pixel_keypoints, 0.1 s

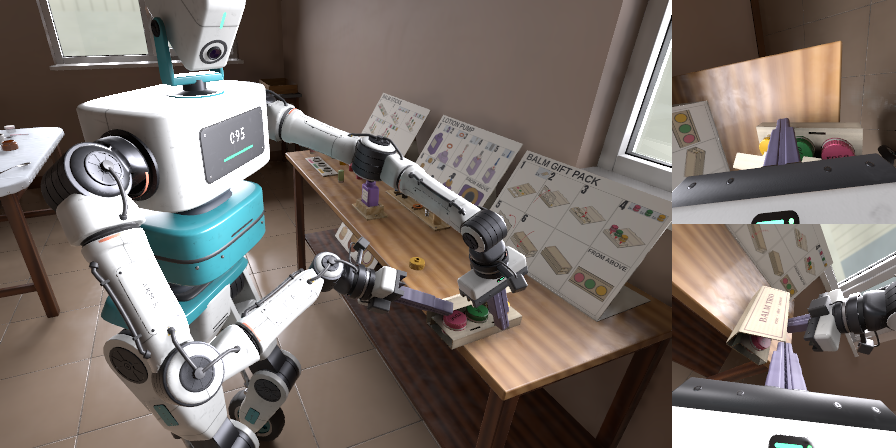R 221 170 838, 94 30 17, 28 -37 -88, 1. L 352 208 881, 34 76 56, -85 50 -16, 0. Base. Camera 628, 1 -89 -46

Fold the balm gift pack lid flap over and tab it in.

R559610481607635498611637504 L655591505658651505666643505 B500500500
